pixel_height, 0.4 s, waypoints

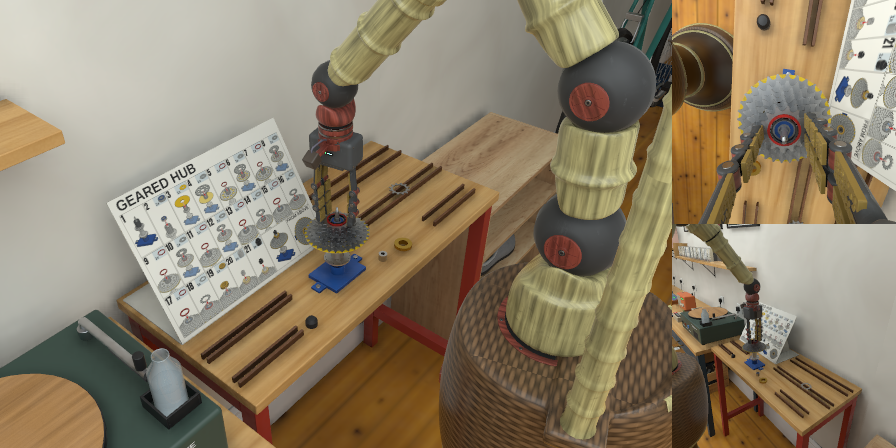R -2 754 1042, 1 100 1, -86 0 50, 50. Base. Camera 919, 0 60 80, 100 1 0

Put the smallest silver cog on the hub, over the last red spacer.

R338194200 B500500500
